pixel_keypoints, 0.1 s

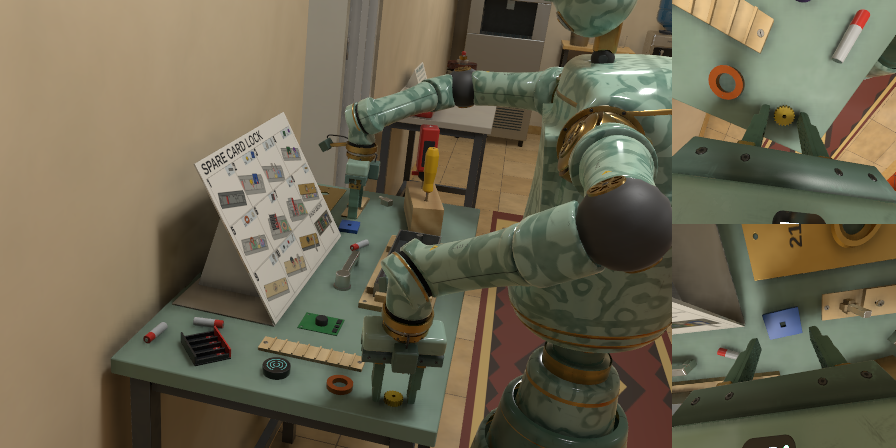R 43 -38 1596, -9 92 38, 16 -37 92, 68. L 84 244 1012, -9 85 51, 100 8 4, 40. Base. Camera 613, 8 -92 -37

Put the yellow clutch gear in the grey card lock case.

R523399500 L568654501571751501542748502 B500500500
